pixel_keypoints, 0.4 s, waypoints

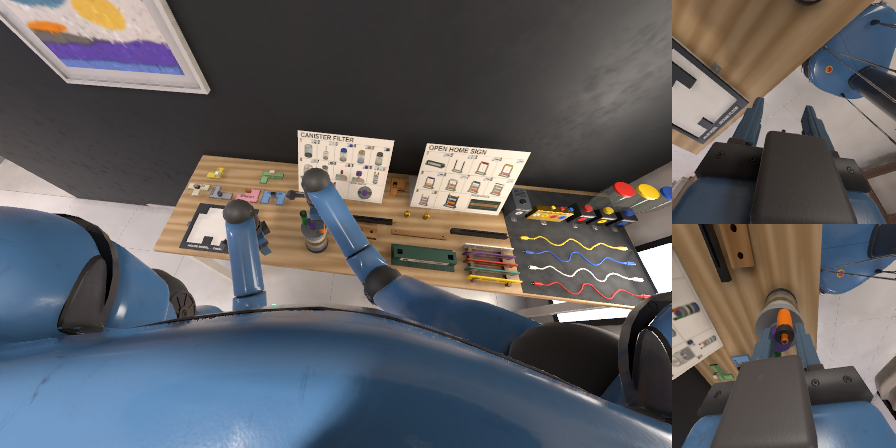R -54 -10 799, 0 46 89, -7 89 -46, 32. L -261 73 803, 0 46 89, 52 76 -40, 56. Base. Camera 947, 0 -46 -89

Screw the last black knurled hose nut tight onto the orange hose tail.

R482467500479489495489500506 L416507500 B500500500
